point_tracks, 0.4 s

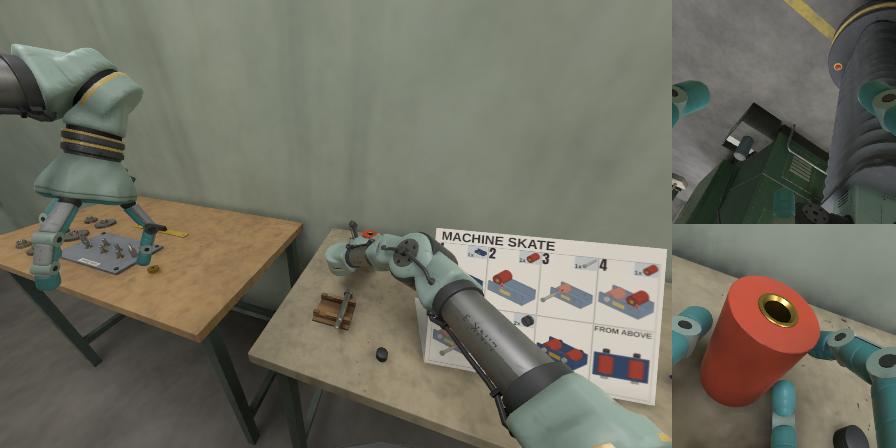R 142 76 836, 54 -10 83, 82 28 -50, 59, tips 0 -61 147, 22 13 147, -23 13 147. L -360 54 324, -18 98 10, 63 4 78, 109, tips 0 63 147, 54 -31 147, -54 -31 147. Base. Camera 515, 0 -88 -48
0: (358.3, 249.8, 0.736)
1: (363.5, 239.9, 0.855)
2: (382.8, 246.8, 0.816)
3: (0.000, -0.061, 0.147)
4: (0.022, 0.013, 0.147)
5: (-0.023, 0.013, 0.147)
10: (91.6, 177.3, 0.311)
11: (143.4, 256.6, 0.374)
12: (6.4, 265.1, 0.273)
13: (0.000, 0.063, 0.147)
14: (0.054, -0.031, 0.147)
15: (-0.054, -0.031, 0.147)
base: (0.000, 0.000, 0.000)

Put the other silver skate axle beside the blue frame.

0: (358.3, 250.5, 0.738)
1: (364.5, 241.0, 0.856)
2: (381.7, 247.2, 0.820)
4: (0.018, 0.010, 0.147)
5: (-0.017, 0.010, 0.147)
10: (91.9, 177.2, 0.311)
11: (143.8, 256.6, 0.374)
12: (6.3, 265.0, 0.273)
14: (0.055, -0.031, 0.147)
